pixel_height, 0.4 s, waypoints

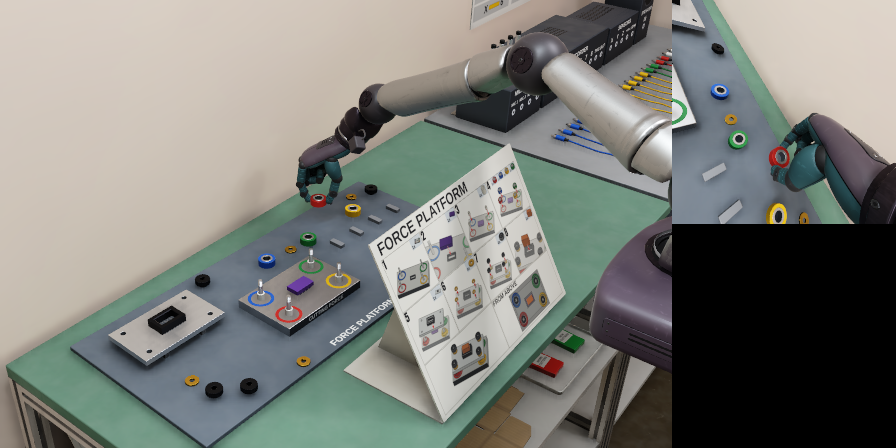R -28 876 1502, 0 100 1, -99 -1 14, 15, tips 15 25 124, 15 66 125, 7 44 65, -9 40 58, -21 40 53. Base. Camera 951, 1 53 85, 100 -1 0

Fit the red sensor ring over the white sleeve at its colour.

R308213104500492499485t501517495i503484495m500501498r499501499l500500500
